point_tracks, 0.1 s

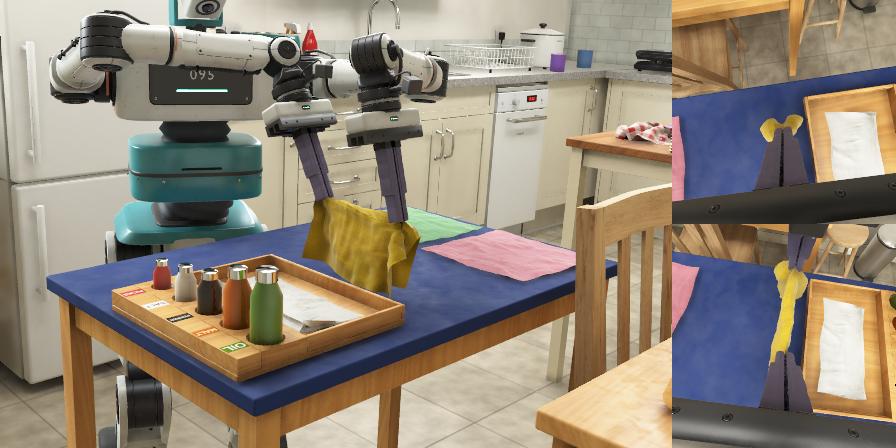R -22 -55 1441, 30 95 -11, -73 15 -67, 2. L 99 -15 1318, 16 99 5, -73 15 -67, 1. Base. Camera 480, 3 -96 -26
0: (302.3, 128.2, 1.454)
1: (326.9, 191.2, 1.448)
2: (317.8, 192.7, 1.434)
10: (385.4, 139.6, 1.312)
11: (392.3, 214.5, 1.311)
12: (401.2, 212.6, 1.325)
base: (0.000, 0.000, 0.000)

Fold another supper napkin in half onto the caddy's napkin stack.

0: (310.7, 129.1, 1.449)
1: (335.4, 192.2, 1.443)
2: (326.7, 193.8, 1.429)
10: (394.8, 140.5, 1.306)
11: (402.1, 215.6, 1.306)
12: (410.5, 213.8, 1.319)
